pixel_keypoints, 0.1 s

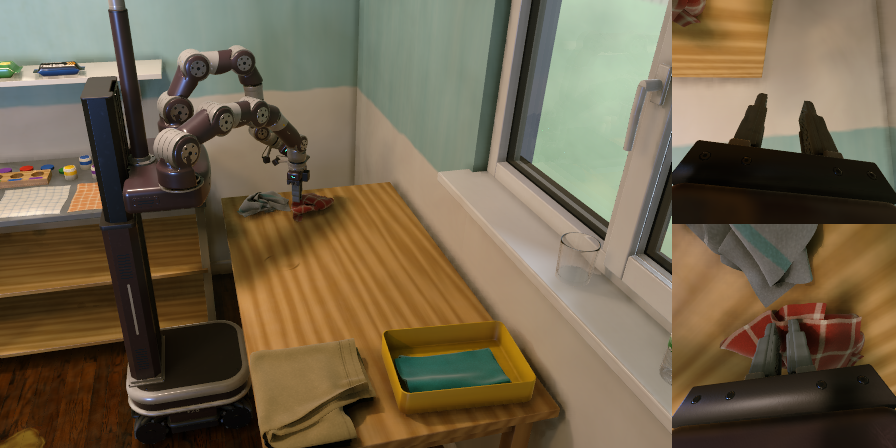R -147 -100 2276, -2 87 49, 25 -47 84, 13. L -127 -276 2376, 71 32 62, -33 -64 70, 40. Base. Camera 1074, 1 -87 -49

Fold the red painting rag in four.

R460416502459462500463455504 L444377500 B500500500
